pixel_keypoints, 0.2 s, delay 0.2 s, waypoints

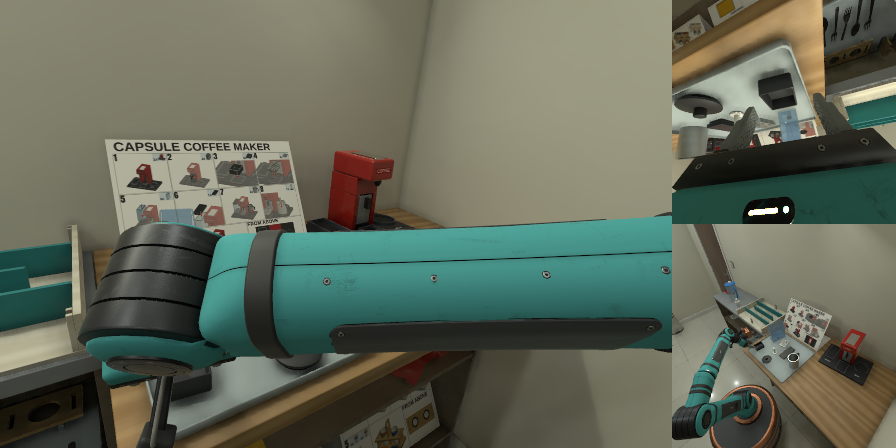R -187 167 407, -34 52 78, -90 7 -44, 78. Camera 1250, 9 -93 -34

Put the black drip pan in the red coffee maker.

R352684594390702570308731577
